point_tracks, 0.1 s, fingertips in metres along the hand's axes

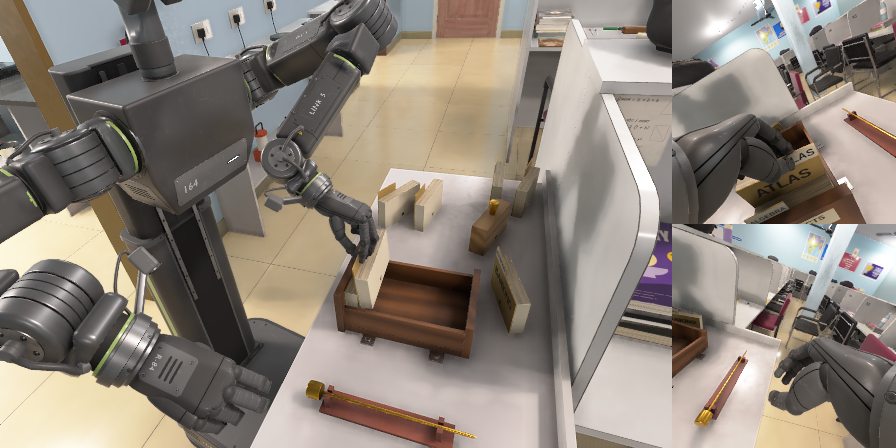R -93 173 431, 37 53 76, 83 17 -52, 16, tips 13 25 104, 20 54 105, 5 54 105, -8 34 56, -18 33 50. L 40 52 681, 25 92 30, -91 12 40, 0, tips 12 -35 103, 20 -43 105, 5 -44 105, -9 -35 47, -18 -35 43. Base. Camera 598, -8 -80 -59
0: (170.0, 354.6, 0.340)
1: (235.2, 380.6, 0.441)
2: (259.8, 393.4, 0.422)
3 thumb: (0.013, 0.025, 0.104)
4 index: (0.020, 0.054, 0.105)
5 middle: (0.005, 0.054, 0.105)
6 ring: (-0.008, 0.034, 0.056)
7 little: (-0.018, 0.033, 0.050)
10: (341.2, 186.3, 0.645)
11: (353.3, 254.9, 0.685)
12: (364.4, 253.8, 0.677)
13 thumb: (0.012, -0.035, 0.103)
14 index: (0.020, -0.043, 0.105)
15 middle: (0.005, -0.044, 0.105)
16 ring: (-0.009, -0.035, 0.047)
17 little: (-0.018, -0.035, 0.043)
base: (0.000, 0.000, 0.000)

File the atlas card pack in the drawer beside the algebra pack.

0: (169.7, 354.6, 0.340)
1: (235.0, 380.7, 0.441)
2: (259.6, 393.6, 0.422)
5 middle: (0.005, 0.053, 0.105)
7 little: (-0.017, 0.033, 0.050)
10: (340.0, 190.3, 0.644)
11: (352.0, 258.9, 0.683)
12: (363.2, 257.9, 0.675)
13 thumb: (0.018, -0.070, 0.080)
14 index: (0.014, -0.023, 0.093)
15 middle: (0.004, -0.027, 0.093)
